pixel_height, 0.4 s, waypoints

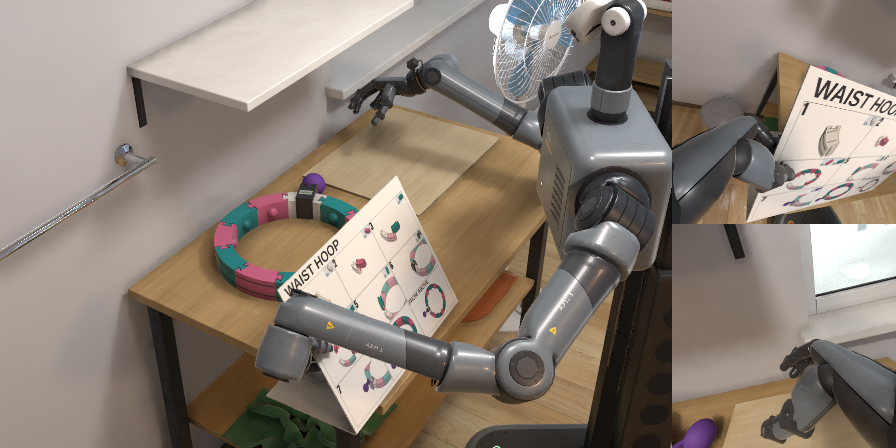R 54 1065 2038, -62 67 -41, -56 -1 83, 72, tips 17 3 124, 28 91 125, 6 91 125, -13 40 66. L -45 1057 1158, 67 50 55, 74 -51 -44, 0, tips 17 -39 124, 24 -52 126, 6 -53 124, -13 -54 121. Camera 1205, -1 57 82, 100 2 0

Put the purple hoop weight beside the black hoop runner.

R365112140t500500500i500499500m500500500r500500500 L346314148500500500500t507468484i498520491m500509495r499503499
